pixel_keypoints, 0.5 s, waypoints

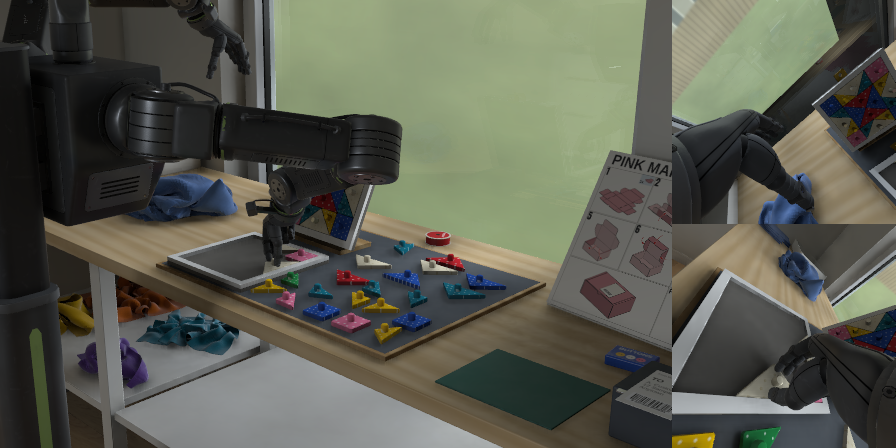R -119 66 1769, 0 95 30, -32 -28 91, 22, tips 12 22 105, 20 55 106, 5 60 105, -8 33 53, -18 33 47. L -227 -322 1929, 0 96 29, -71 21 -68, 81, tips 13 10 103, 18 -89 104, 3 -90 105, -11 -90 102, -24 -88 86. Base. Camera 624, 0 -96 -29

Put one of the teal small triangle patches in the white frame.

R454447467457545465453533470t500499500i500502500m500498501r500501503l500500502 L391186500374276500411269500 B500500500
